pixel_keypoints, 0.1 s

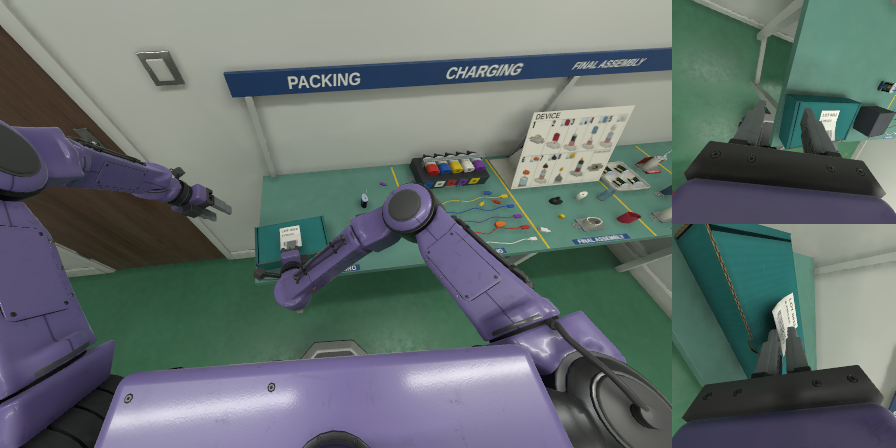R -141 75 727, -18 -43 88, -10 -88 -46, 12. L -370 -35 715, 33 32 89, 91 -35 -21, 50. Base. Camera 742, 0 -55 -84

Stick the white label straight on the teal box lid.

R454562485456539492454526495 L349458500393476500375488500 B500500500
